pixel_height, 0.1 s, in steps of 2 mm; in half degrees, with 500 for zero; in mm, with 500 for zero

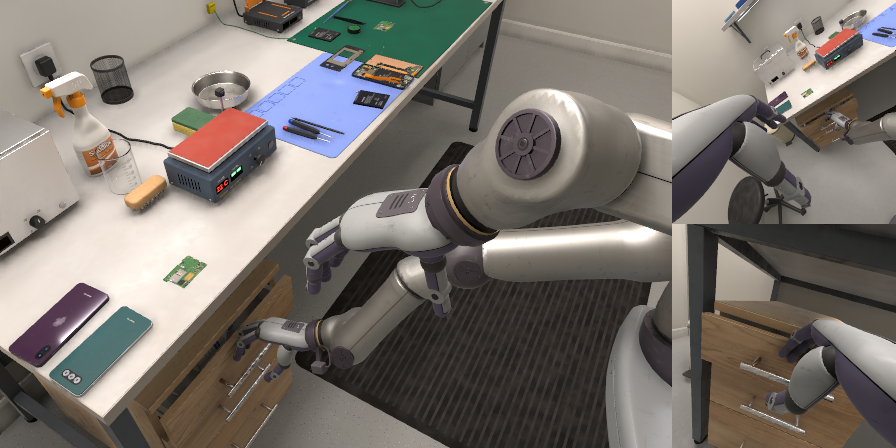R -176 995 597, -53 83 -18, -79 -41 46, 60, tips 17 13 137, 26 89 138, 6 90 138, -15 90 134. L 47 429 351, 0 100 0, 90 0 -44, 106, tips 17 12 136, 28 -115 137, 6 -116 138, -18 -116 134. Camera 1537, 0 70 72, 100 0 0

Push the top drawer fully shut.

R252362271500500500501t500500500i500500500m500501501r500500500
